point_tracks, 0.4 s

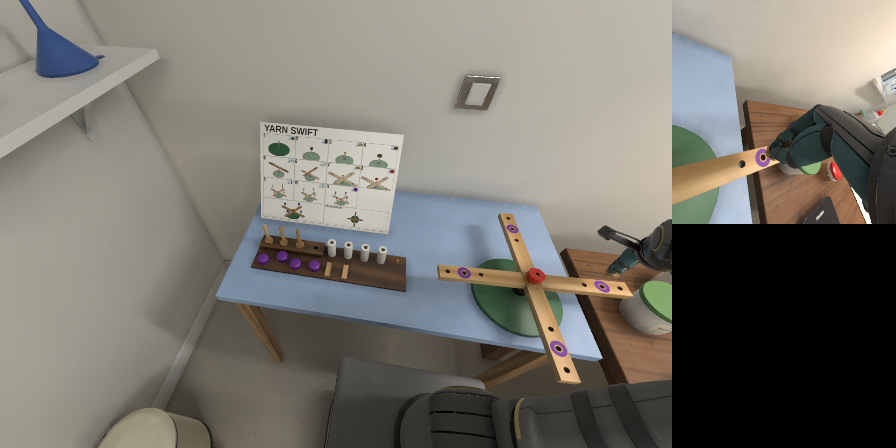R 615 97 597, 0 65 76, 84 -41 35, 0, tips 13 32 104, 17 41 104, 3 47 105. Base. Camera 683, 0 -65 -76
0: (665.9, 233.7, 0.506)
1: (612.7, 269.5, 0.594)
2: (617.1, 265.3, 0.601)
3: (0.013, 0.032, 0.104)
4: (0.017, 0.041, 0.104)
5: (0.003, 0.047, 0.105)
base: (0.000, 0.000, 0.000)

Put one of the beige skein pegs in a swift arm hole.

0: (670.6, 242.2, 0.515)
1: (617.6, 276.2, 0.603)
2: (622.0, 272.0, 0.610)
3: (0.013, 0.041, 0.101)
4: (0.017, 0.037, 0.102)
5: (0.004, 0.040, 0.101)
